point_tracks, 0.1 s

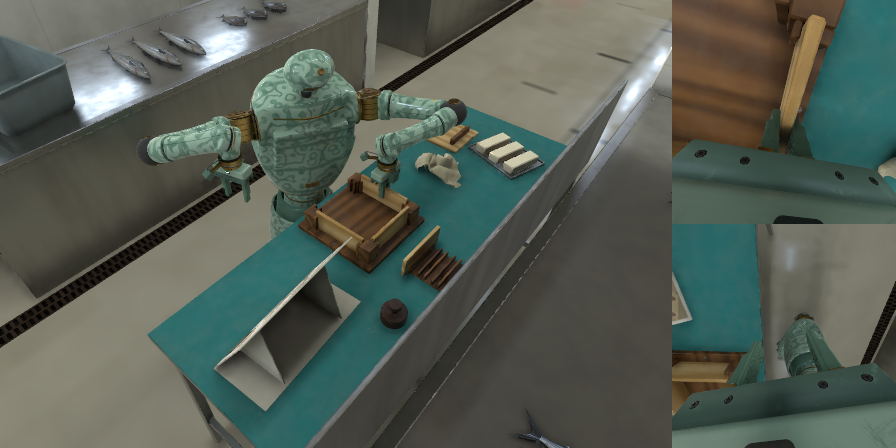R -309 -93 1441, 0 70 71, -90 -31 31, 60. L 170 -111 1643, -1 69 72, 66 -54 53, 12. Base. Camera 1162, 0 -70 -71
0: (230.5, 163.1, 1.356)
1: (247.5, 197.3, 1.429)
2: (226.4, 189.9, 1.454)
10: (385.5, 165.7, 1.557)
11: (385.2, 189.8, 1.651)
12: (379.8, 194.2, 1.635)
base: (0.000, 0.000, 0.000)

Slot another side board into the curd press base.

10: (385.5, 167.1, 1.562)
11: (384.3, 191.9, 1.653)
12: (381.0, 194.7, 1.642)
